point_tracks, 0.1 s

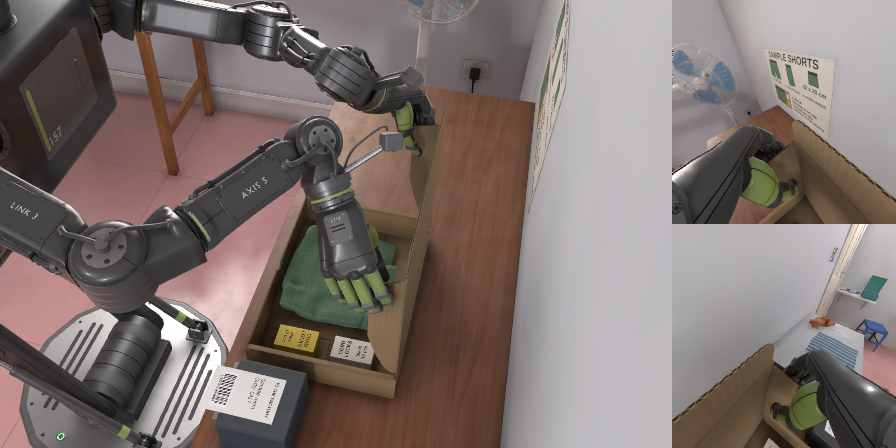R 66 85 981, 42 61 67, 1 73 -68, 28, tips 15 29 125, 20 72 125, 4 71 126, -12 71 121, -28 68 109. L 144 -138 1186, 37 76 54, -48 65 -59, 28, tips 15 -28 125, 21 -72 125, 4 -71 125, -11 -70 121, -28 -68 110. Base. Camera 1041, 0 -68 -73
0: (347.1, 232.0, 0.901)
1: (381.4, 270.7, 0.997)
2: (383.4, 297.9, 0.964)
3: (0.015, 0.029, 0.125)
4: (0.020, 0.072, 0.125)
5: (0.004, 0.071, 0.126)
6: (-0.012, 0.071, 0.121)
7: (-0.028, 0.068, 0.109)
10: (397.2, 79.7, 1.122)
11: (414.4, 149.8, 1.172)
12: (426.1, 133.1, 1.200)
13: (0.015, -0.028, 0.125)
14: (0.021, -0.072, 0.125)
15: (0.004, -0.071, 0.125)
16: (-0.011, -0.070, 0.121)
17: (-0.028, -0.068, 0.110)
base: (0.000, 0.000, 0.000)

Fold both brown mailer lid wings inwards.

0: (347.4, 230.6, 0.902)
1: (381.7, 273.1, 0.994)
2: (383.1, 290.9, 0.973)
3: (0.015, 0.028, 0.125)
4: (0.020, 0.063, 0.124)
5: (0.004, 0.065, 0.125)
6: (-0.012, 0.068, 0.121)
10: (397.0, 80.7, 1.119)
11: (415.8, 148.3, 1.173)
12: (423.7, 137.4, 1.192)
14: (0.021, -0.062, 0.124)
15: (0.005, -0.063, 0.124)
16: (-0.012, -0.067, 0.122)
